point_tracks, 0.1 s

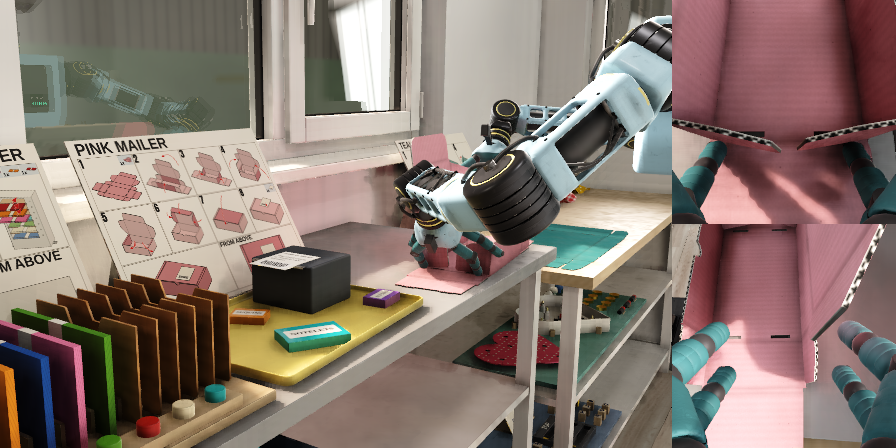R 317 -69 1562, -35 81 -47, -87 -9 49, 74, tips 19 -45 131, 19 45 132, -19 45 132, -19 -45 132. L 217 64 1333, 36 57 74, 87 9 -49, 112, tips 18 86 119, 19 -84 121, -19 -52 132, -19 54 132. Base. Camera 344, 0 -98 -19
0: (492.7, 150.1, 1.618)
1: (500.1, 192.9, 1.539)
2: (459.0, 190.2, 1.585)
3: (0.019, -0.045, 0.131)
4: (0.019, 0.045, 0.132)
5: (-0.019, 0.045, 0.132)
6: (-0.019, -0.045, 0.132)
10: (434.5, 220.3, 1.244)
11: (484.9, 261.2, 1.300)
12: (418.4, 252.9, 1.365)
13: (0.018, 0.086, 0.119)
14: (0.019, -0.084, 0.121)
15: (-0.019, -0.052, 0.132)
16: (-0.019, 0.054, 0.132)
base: (0.000, 0.000, 0.000)

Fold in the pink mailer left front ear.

0: (494.6, 150.4, 1.618)
1: (502.3, 193.2, 1.538)
2: (460.9, 190.5, 1.584)
5: (-0.019, 0.045, 0.131)
6: (-0.019, -0.046, 0.132)
10: (435.2, 224.7, 1.247)
11: (485.2, 265.8, 1.303)
12: (418.8, 257.5, 1.367)
13: (0.018, 0.084, 0.121)
14: (0.019, -0.080, 0.124)
15: (-0.019, -0.048, 0.133)
16: (-0.019, 0.049, 0.133)
